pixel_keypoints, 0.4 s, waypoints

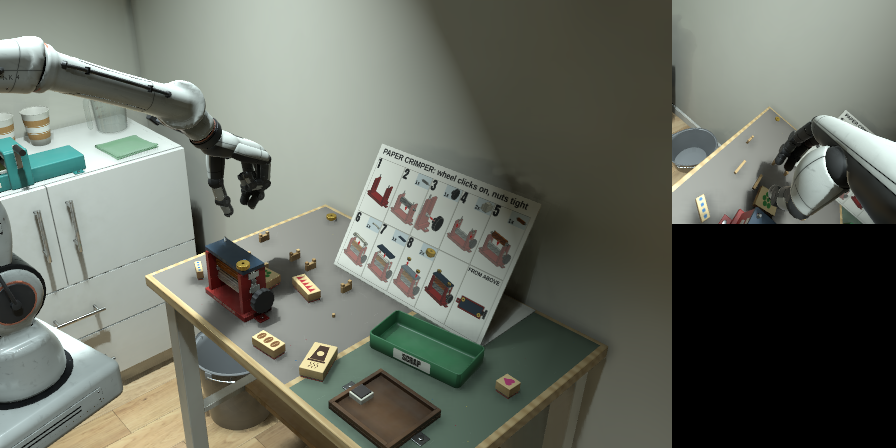R -210 -46 1457, 1 88 48, 67 -36 65, 34, tips 21 38 177, 34 94 178, 9 95 178, -14 57 93, -31 56 84. Base. Camera 831, 0 -88 -47

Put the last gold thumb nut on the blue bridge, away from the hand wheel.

R397390500392473500412461500t500500500i500500500m500500500r500500500l500500500 B528524500
